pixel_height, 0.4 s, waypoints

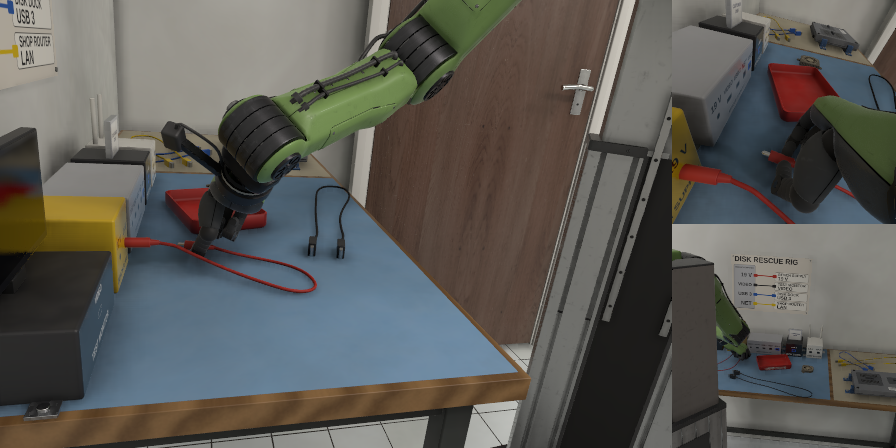R -156 263 600, -36 93 0, -5 -2 100, 0, tips 18 35 106, 19 55 108, 7 44 65, -10 41 58. Base. Camera 268, 3 33 95, 100 -10 0

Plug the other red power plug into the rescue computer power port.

R197229039506496497500t502516492i503485491m500501498r500501498 B500500500
